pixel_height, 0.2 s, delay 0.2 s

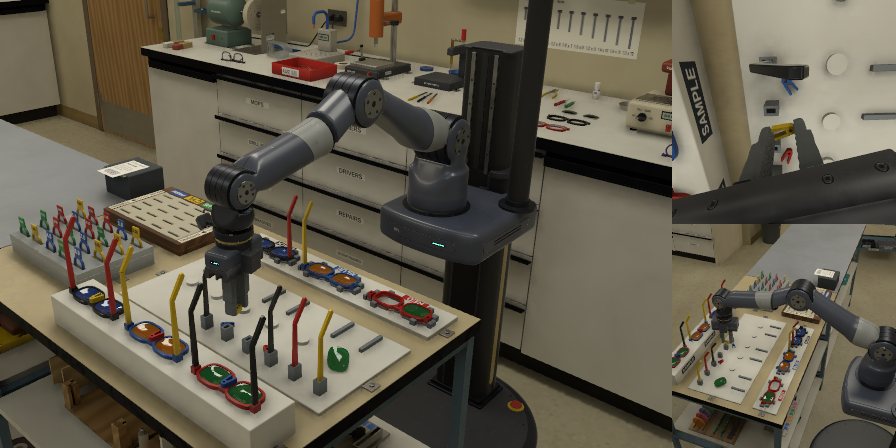R -173 661 1124, -1 100 -1, 46 1 89, 24. Base. Camera 730, 0 41 91, 100 -1 0

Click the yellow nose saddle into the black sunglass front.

R235260125501428499494 B500500500
